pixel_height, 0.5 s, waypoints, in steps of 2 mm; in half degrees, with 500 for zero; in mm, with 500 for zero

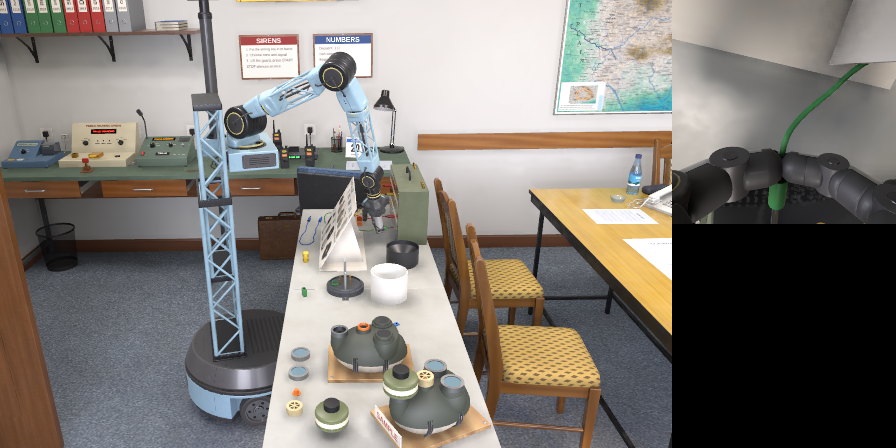R 166 960 2390, 11 95 29, -22 -26 94, 0, tips 0 -13 159, 30 96 176, 0 7 161, -30 95 176. Camera 1024, -1 36 93, 100 2 0

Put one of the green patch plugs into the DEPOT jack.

R377227034500500500501t500505497i500500500m500492495r500500500
